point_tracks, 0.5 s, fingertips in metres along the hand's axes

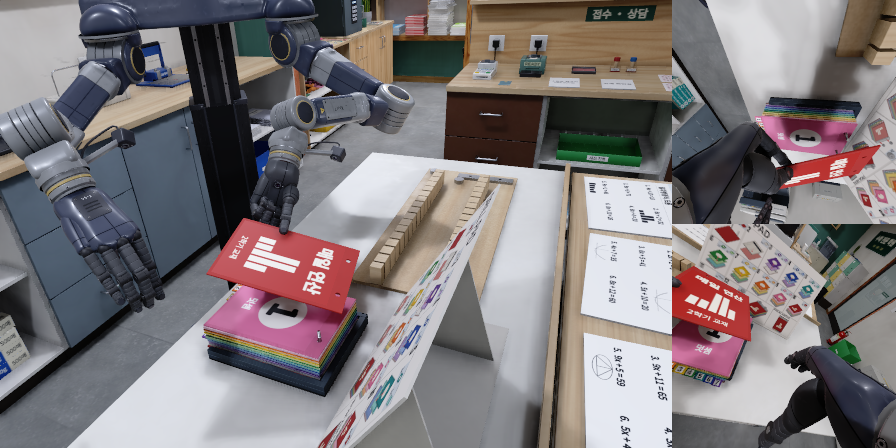R -290 79 669, 6 87 49, 77 27 -58, 96, tips 15 -12 123, 21 106 124, 4 106 125, -13 107 122, -28 104 102. L -91 13 809, 9 64 -77, 38 -73 -56, 0, tips 14 -40 124, 17 -51 126, 6 -45 63, -10 -43 56, -22 -42 51. Base. Camera 562, -6 -87 -48
0: (105.6, 203.3, 0.610)
1: (111.0, 265.5, 0.702)
2: (153.3, 293.2, 0.635)
3 thumb: (0.015, -0.012, 0.123)
4 index: (0.021, 0.106, 0.124)
5 middle: (0.004, 0.106, 0.125)
6 ring: (-0.013, 0.107, 0.122)
7 little: (-0.028, 0.104, 0.102)
10: (281.3, 190.0, 0.901)
11: (283.7, 226.4, 0.803)
12: (280.0, 234.9, 0.814)
13 thumb: (0.014, -0.040, 0.124)
14 index: (0.017, -0.051, 0.126)
15 middle: (0.006, -0.045, 0.063)
16 ring: (-0.010, -0.043, 0.056)
17 little: (-0.022, -0.042, 0.051)
base: (0.000, 0.000, 0.000)

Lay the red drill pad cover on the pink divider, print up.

0: (106.0, 203.2, 0.610)
1: (111.2, 265.4, 0.702)
2: (153.6, 293.0, 0.635)
10: (294.1, 218.8, 0.922)
11: (280.6, 252.1, 0.818)
12: (279.9, 260.9, 0.830)
13 thumb: (0.021, -0.063, 0.114)
14 index: (0.021, -0.029, 0.116)
15 middle: (0.006, -0.045, 0.062)
17 little: (-0.021, -0.041, 0.052)
